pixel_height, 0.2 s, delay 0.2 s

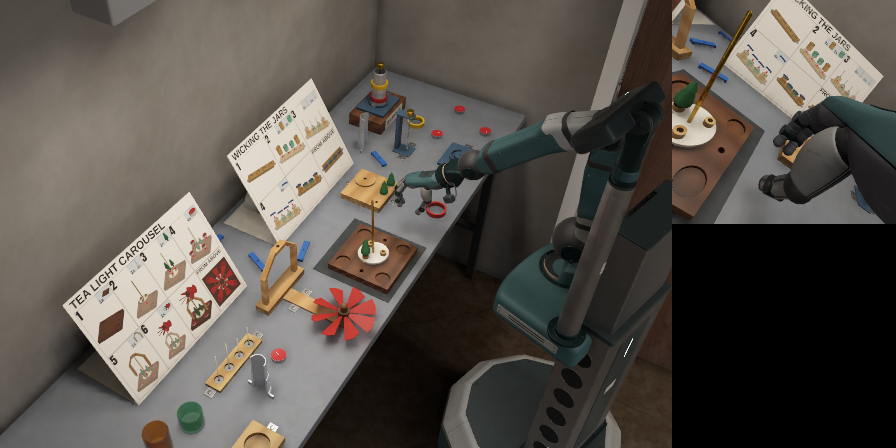R 214 1353 1459, -17 99 2, -84 -15 52, 37, tips 15 21 124, 24 73 125, 6 73 125. Base. Camera 1477, 1 70 72, 100 -1 0

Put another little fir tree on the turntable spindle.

R406188108490531505499t500500500i500500500m500500500
